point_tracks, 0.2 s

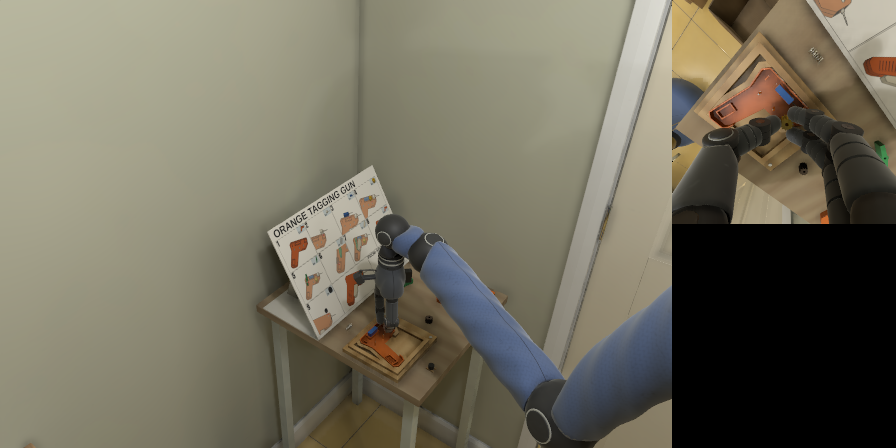R 126 235 1440, 1 83 55, -7 -55 83, 7, tips 0 -15 177, 15 14 178, -15 14 178. Base. Camera 1056, -1 -83 -56
0: (388.8, 281.3, 1.373)
1: (387.5, 323.5, 1.429)
2: (385.9, 315.9, 1.451)
3: (0.000, -0.015, 0.177)
4: (0.015, 0.014, 0.178)
5: (-0.015, 0.014, 0.178)
base: (0.000, 0.000, 0.000)

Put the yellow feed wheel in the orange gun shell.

0: (388.6, 281.6, 1.375)
1: (387.1, 323.2, 1.432)
2: (385.7, 316.6, 1.451)
3: (0.000, -0.013, 0.176)
4: (0.015, 0.013, 0.177)
5: (-0.015, 0.013, 0.177)
